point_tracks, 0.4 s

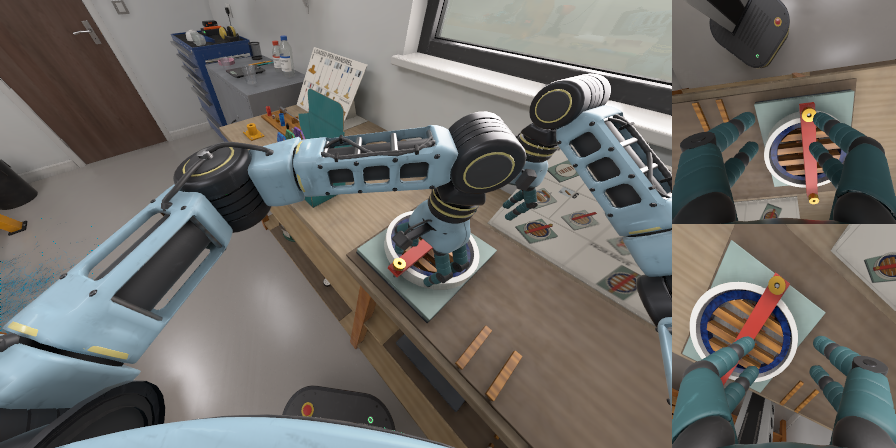R 350 -41 506, 1 64 77, 96 21 -19, 60, tips 19 -38 131, 19 38 131, -19 37 131, -19 -37 131. L 159 65 415, 1 65 76, -50 -66 57, 60, tips 19 38 131, 19 -38 131, -19 -37 131, -19 37 131. Base. Camera 557, 0 -65 -76
0: (523.8, 158.9, 0.414)
1: (470.8, 201.2, 0.514)
2: (509.7, 208.2, 0.498)
3: (0.019, -0.038, 0.131)
4: (0.019, 0.038, 0.131)
5: (-0.019, 0.037, 0.131)
6: (-0.019, -0.037, 0.131)
10: (444.2, 214.2, 0.324)
11: (406.0, 242.9, 0.438)
12: (436.8, 275.2, 0.393)
13: (0.019, 0.038, 0.131)
14: (0.019, -0.038, 0.131)
15: (-0.019, -0.037, 0.131)
16: (-0.019, 0.037, 0.131)
base: (0.000, 0.000, 0.000)

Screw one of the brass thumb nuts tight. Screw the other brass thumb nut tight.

0: (527.5, 158.0, 0.406)
1: (472.9, 201.6, 0.505)
2: (512.3, 208.9, 0.490)
4: (0.019, 0.039, 0.131)
5: (-0.019, 0.038, 0.131)
6: (-0.019, -0.038, 0.131)
10: (446.0, 214.9, 0.317)
11: (406.5, 244.5, 0.430)
12: (438.0, 277.5, 0.384)
15: (-0.019, -0.038, 0.131)
16: (-0.019, 0.038, 0.131)
